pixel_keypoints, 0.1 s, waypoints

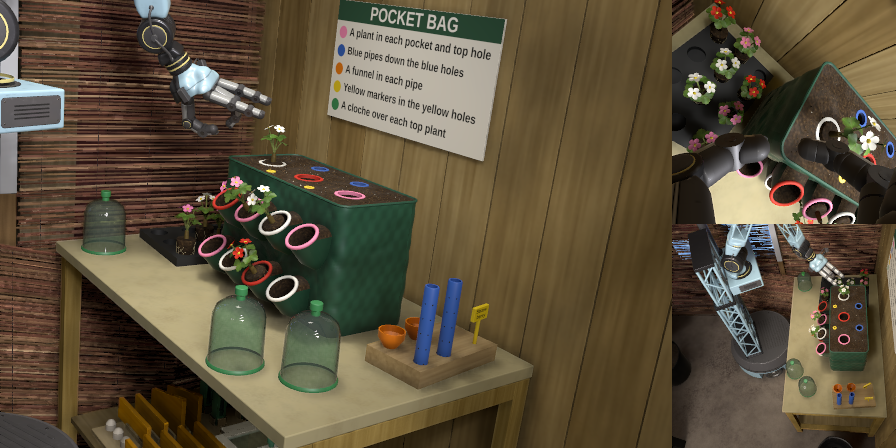R -272 -230 1958, 48 74 48, 86 -28 -43, 27, tips 0 -26 158, 30 125 157, 0 24 160, -30 124 157. Camera 682, 11 -96 -27

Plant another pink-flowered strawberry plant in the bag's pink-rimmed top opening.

R346321521370381518380376515t500500500i500499500m500500500r500500500
